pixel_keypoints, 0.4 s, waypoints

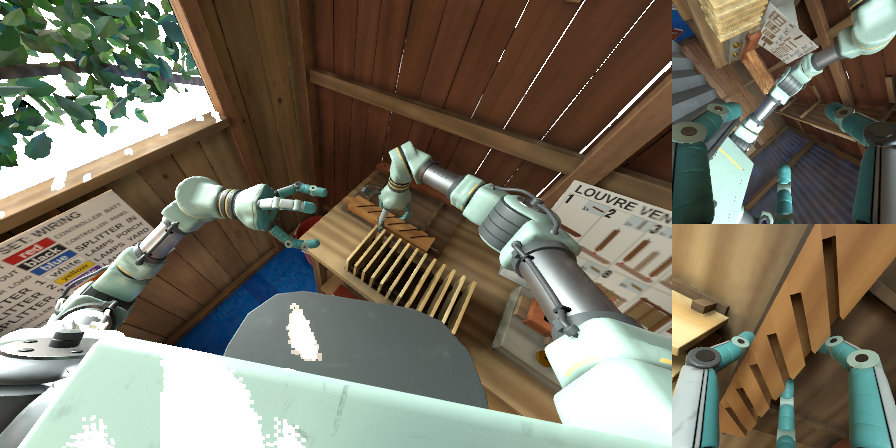R 178 -18 761, 0 61 80, 63 -62 47, 71, tips 0 -45 150, 35 25 148, -35 25 148. L -42 -18 432, 99 13 -10, 16 -78 60, 104, tips 0 60 147, 52 -30 147, -52 -30 147. Base. Camera 629, 0 -61 -80

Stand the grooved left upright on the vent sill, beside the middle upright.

R561440460547491470559471462t500523496i495486499m504488499 L425449495490427499476500490t500502500i501500500m499499500 B500500500
